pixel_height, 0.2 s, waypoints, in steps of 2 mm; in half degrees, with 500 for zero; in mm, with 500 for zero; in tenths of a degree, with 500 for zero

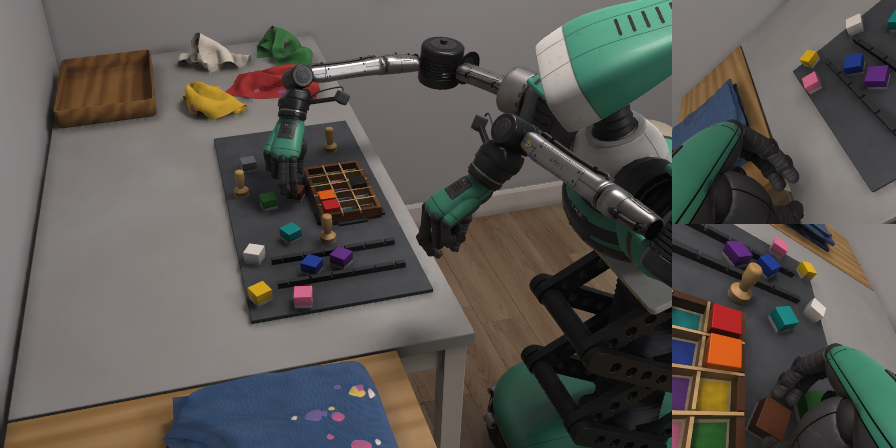R -122 878 1435, -1 100 -1, -26 -2 -97, 36, tips 15 21 125, 24 71 126, 6 73 126, -10 40 66, -21 39 59. L 149 779 1065, 2 100 0, 97 -2 23, 15, tips 15 -32 125, 24 -62 126, 6 -62 125, -10 -40 66, -21 -39 59. Base. Camera 1721, -2 56 83, 100 4 0

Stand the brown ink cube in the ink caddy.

R294185420500499500490t500505500i500493500m500495500r500500500l500501499 L445245471500500500501t500500500i500500500m500500500r499500500l500500500 B500500500
